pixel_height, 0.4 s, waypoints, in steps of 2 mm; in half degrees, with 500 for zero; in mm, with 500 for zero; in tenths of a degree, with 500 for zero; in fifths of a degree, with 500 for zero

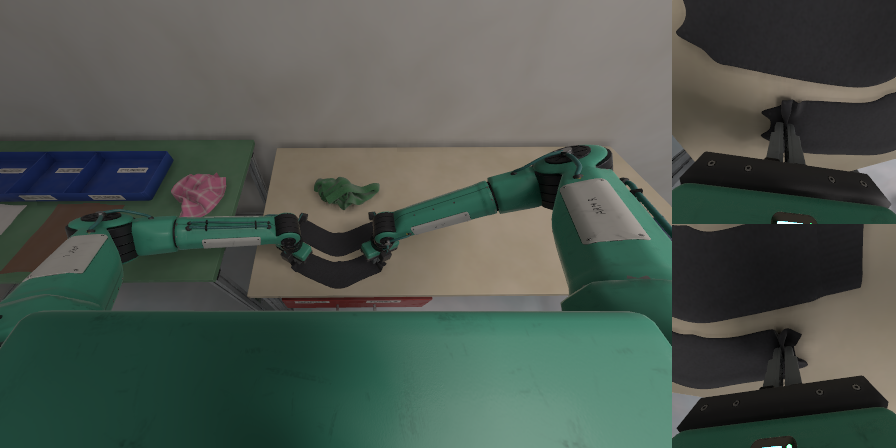R 139 735 321, 1 100 0, 91 0 41, 4. L -133 735 319, 1 100 0, 86 -1 -51, 4. Base. Head 0 57. Camera 1549, 0 84 54, 100 0 0

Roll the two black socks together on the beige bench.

R375257412500500501502 L297258411499500500502 B500500500 E500500
